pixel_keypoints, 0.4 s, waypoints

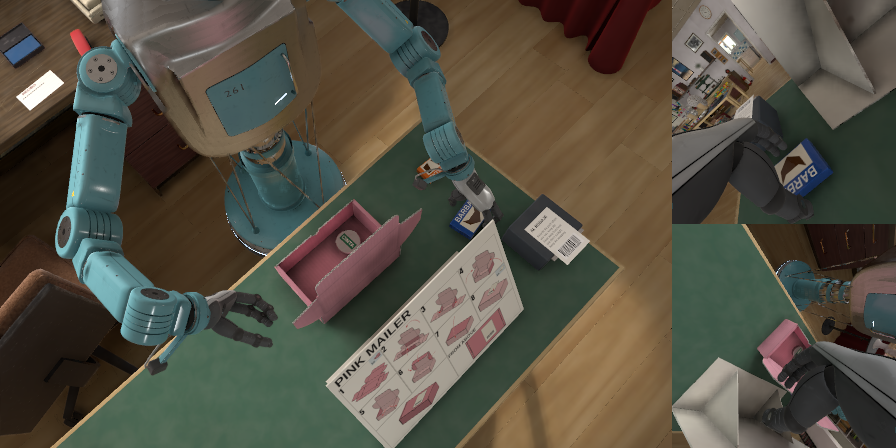R -123 186 899, 83 47 30, -5 -48 88, 42, tips 15 18 125, 21 75 125, 5 75 125. L 312 -27 1188, 9 37 92, -80 -52 29, 76, tips 15 -1 125, 21 -92 125, 4 -92 126. Base. Camera 1949, -9 -37 -92

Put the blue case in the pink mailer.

R368613500428672503431640497t500499500i500500500m500500500 L640454517613469516651503514t500501500i500499500m500499500 B500500500
